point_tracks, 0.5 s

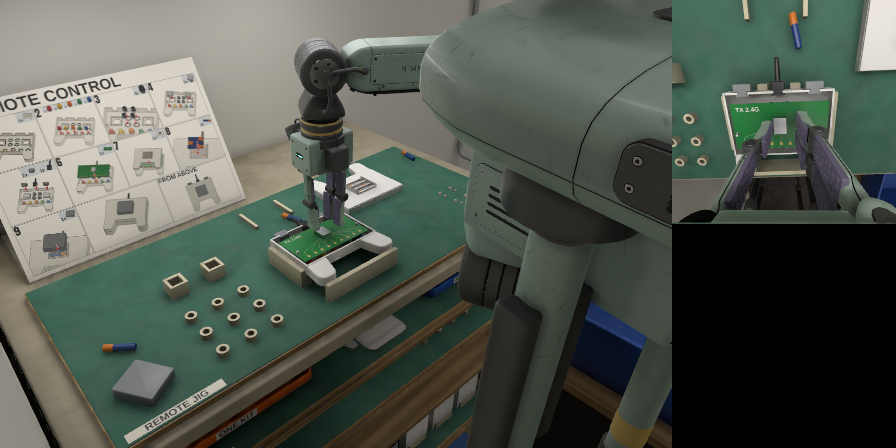R -20 -15 891, 1 84 54, 78 -34 52, 29. Base. Camera 551, -1 -85 -53
0: (321.2, 147.7, 0.827)
1: (310.7, 219.2, 0.879)
2: (334.3, 209.4, 0.904)
base: (0.000, 0.000, 0.000)

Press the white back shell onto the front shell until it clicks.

0: (343.3, 122.8, 0.924)
1: (322.7, 183.2, 0.993)
2: (364.5, 185.6, 0.984)
